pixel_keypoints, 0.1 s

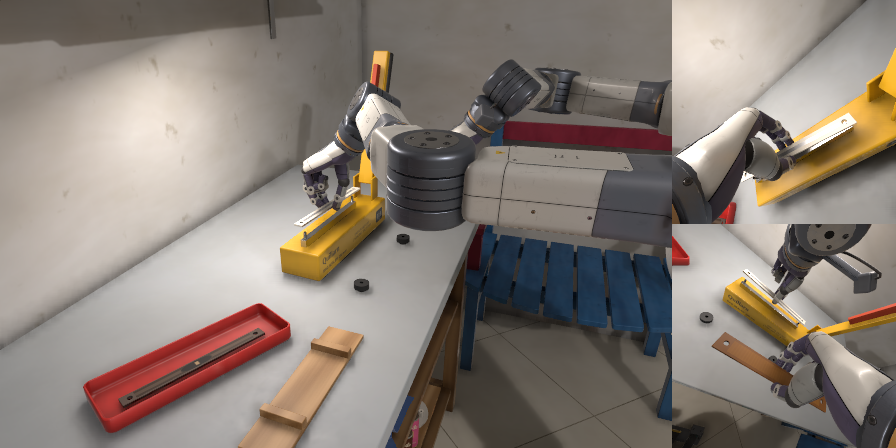R 200 -61 943, 3 91 41, -88 -17 44, 23, tips 15 26 124, 24 63 125, 6 63 125, -9 40 59, -20 39 54. L -15 -43 983, 3 91 42, 88 17 -44, 13, tips 15 -30 124, 24 -57 126, 7 -59 125, -10 -40 59, -21 -38 54. Base. Camera 475, -3 -91 -41

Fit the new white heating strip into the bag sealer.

R607358500610452503597449496t501520494i498488496m500491496r500500500l501500501 L489381502496470505486467499t502479493i498510496m499509496r500500500l500499500
